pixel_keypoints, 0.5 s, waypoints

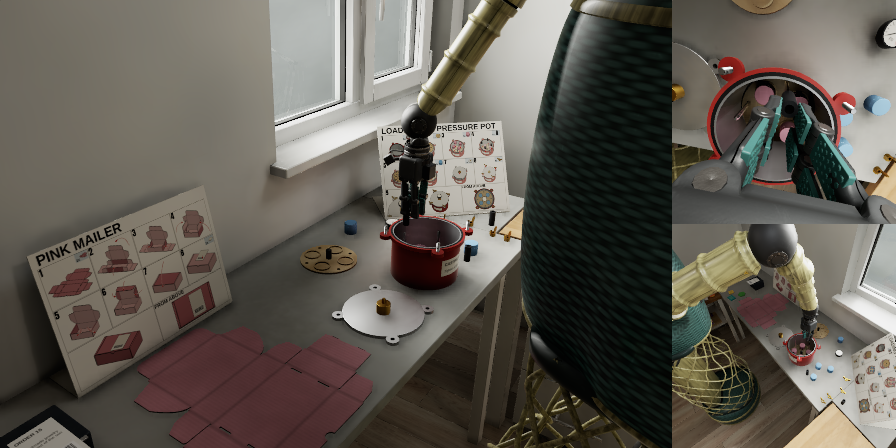R 200 -41 1531, -1 90 43, 62 -34 71, 17. Base. Camera 810, 0 -90 -44

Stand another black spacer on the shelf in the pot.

R576432511571498512576493509 B500500500
